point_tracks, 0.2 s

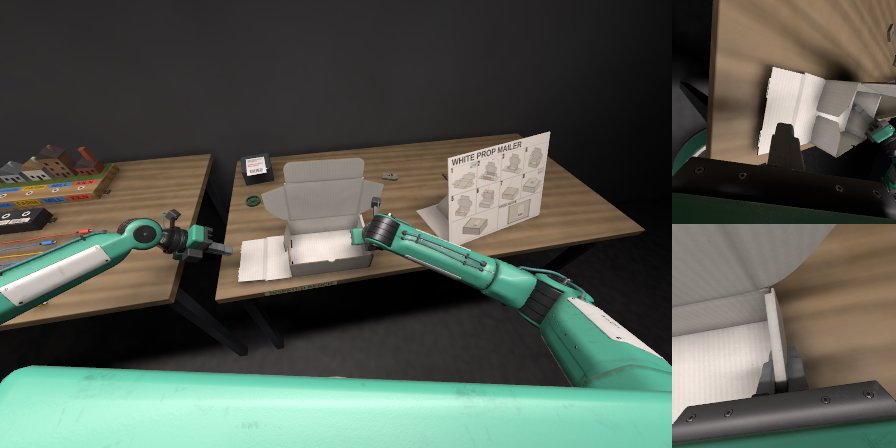R 89 45 791, -13 12 98, 99 -10 14, 9. L -317 79 688, 60 27 75, 75 -51 -41, 0. Base. Camera 661, 0 -65 -76
0: (371.3, 233.8, 0.672)
1: (357.2, 236.9, 0.789)
2: (365.5, 236.0, 0.793)
10: (181.8, 241.1, 0.597)
11: (228.4, 248.4, 0.683)
12: (224.6, 251.5, 0.692)
base: (0.000, 0.000, 0.000)

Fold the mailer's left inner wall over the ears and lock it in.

0: (375.6, 234.6, 0.677)
1: (358.6, 237.0, 0.791)
2: (365.6, 236.6, 0.796)
10: (181.6, 248.0, 0.620)
11: (228.1, 253.5, 0.700)
12: (224.8, 256.7, 0.710)
